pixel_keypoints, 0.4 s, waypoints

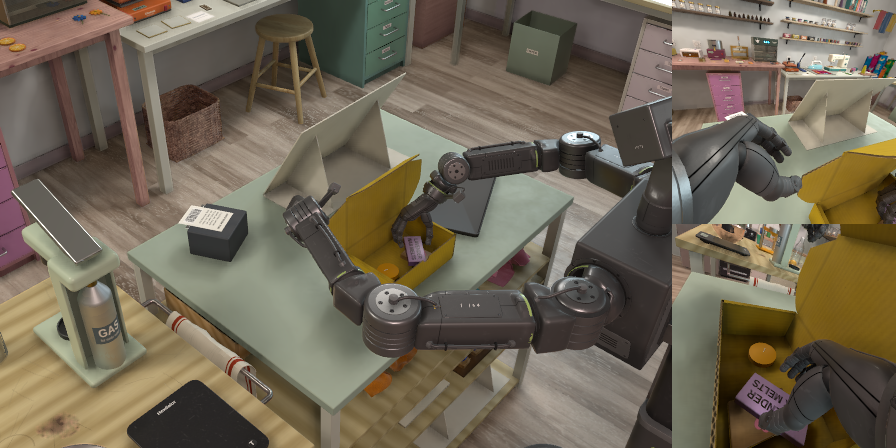R 190 43 1820, 3 94 35, -99 7 -11, 54, tips 13 6 105, 18 72 105, 3 72 105, -10 73 102, -23 75 91. L -38 -20 1619, 48 24 85, 73 42 -53, 26, tips 12 -20 104, 18 -59 105, 3 -58 105, -11 -59 102, -23 -61 92. Base. Camera 2027, 1 -78 -62

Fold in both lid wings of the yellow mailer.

R579425479592495480565499480t500499500i500500500m500500501r499500500l500500500 L452462500488490501475479499t500500500i500500500m500500500r500500500l500499500 B500500500
